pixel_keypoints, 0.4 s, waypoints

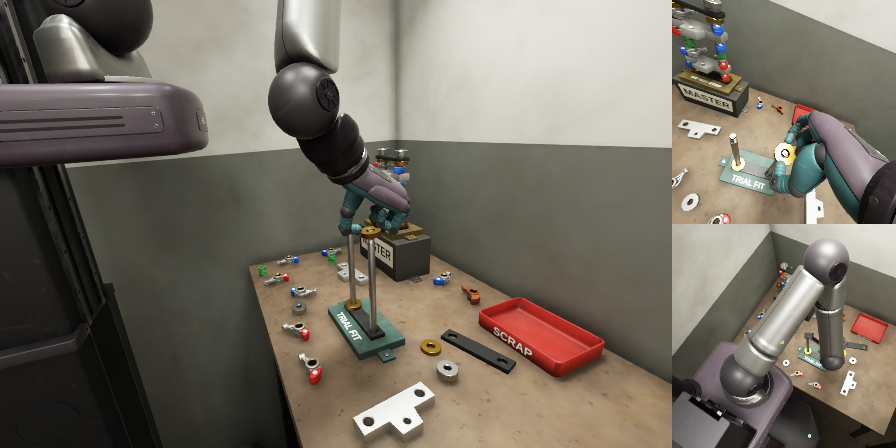R 56 17 490, -7 82 57, 96 -10 26, 17, tips 18 24 107, 17 67 108, 6 44 64, -10 42 57, -22 41 52. Base. Camera 372, -6 -95 -30

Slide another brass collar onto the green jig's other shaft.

R546499561529586557541583548t499502498i501495498m500500500r500501499l501500500
